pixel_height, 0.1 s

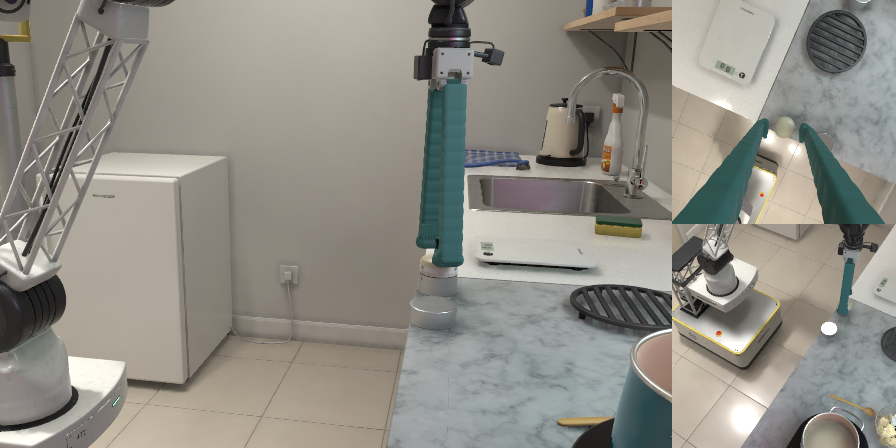R 171 291 1036, 0 100 0, 12 0 -99, 82. Camera 374, 0 24 97, 100 -1 0

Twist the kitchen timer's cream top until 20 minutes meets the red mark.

R431220120500500500500
